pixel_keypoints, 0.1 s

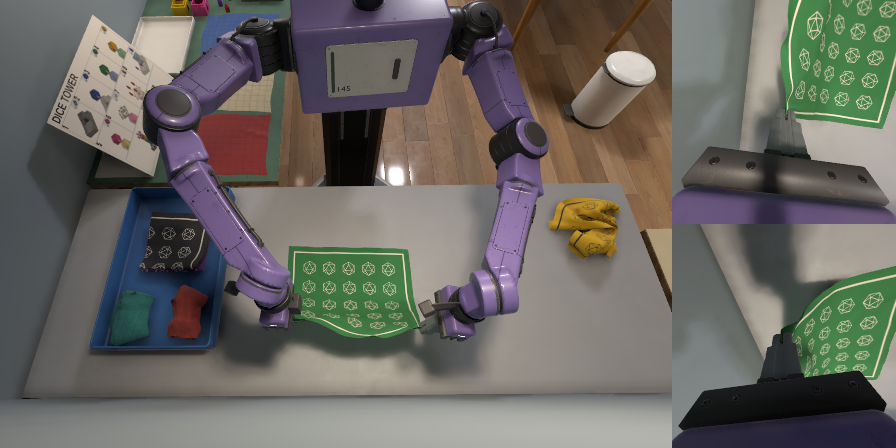R -107 213 786, 9 57 82, 6 -82 56, 2. L 200 226 777, -34 52 78, 2 -83 56, 2. Base. Camera 1757, -1 -42 -91

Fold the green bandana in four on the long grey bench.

R438616496449657494451638499 L623630496589650497590665497 B500500500
